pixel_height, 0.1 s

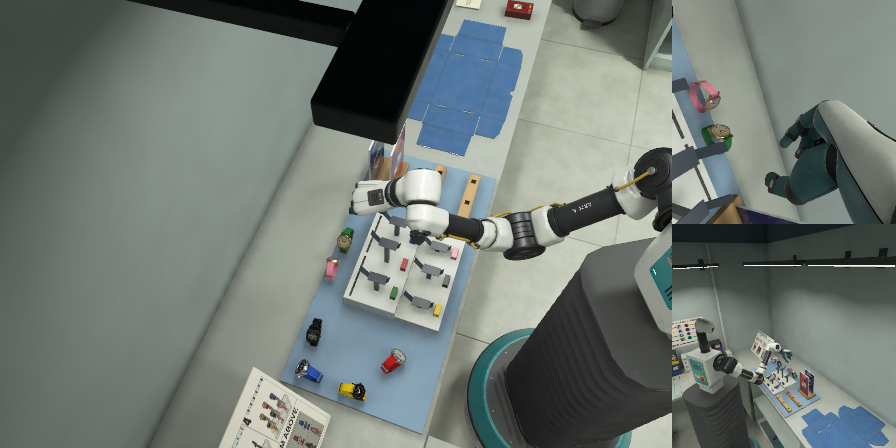R -2 1148 693, -6 89 45, -99 -2 -11, 20, tips 15 22 124, 15 71 125, 6 43 74, -10 40 66, -22 39 60. Base. Camera 1397, -6 87 49, 100 7 0

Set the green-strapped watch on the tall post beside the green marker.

R367207250500500500499t500500500i500500500m500500500r500500500l500499499 B525497532
